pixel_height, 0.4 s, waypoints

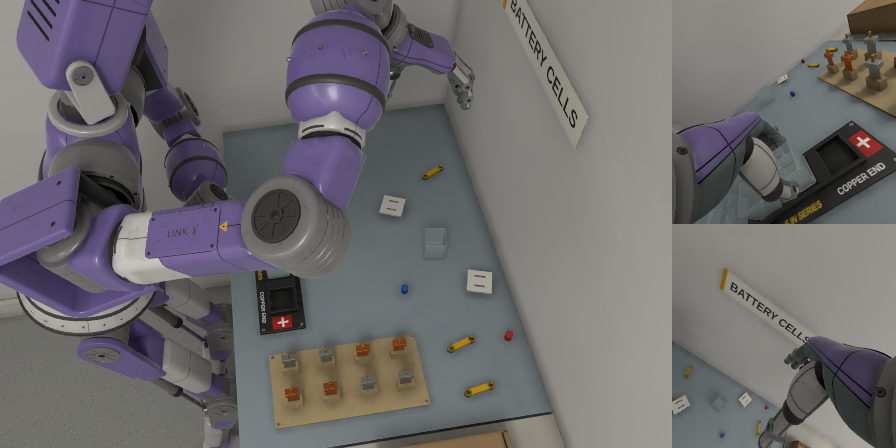R 99 633 674, 0 100 0, 99 0 14, 96, tips 15 -12 123, 21 106 124, 4 106 125, -13 107 122. L -168 1106 701, 1 100 2, -99 1 -14, 43, tips 15 -17 124, 24 -75 125, 6 -75 125, -10 -43 56. Base. Camera 1179, -3 82 58, 100 4 0

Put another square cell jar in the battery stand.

R419095547 L276259066501500500485t501481496i499509499m500509498r500500500
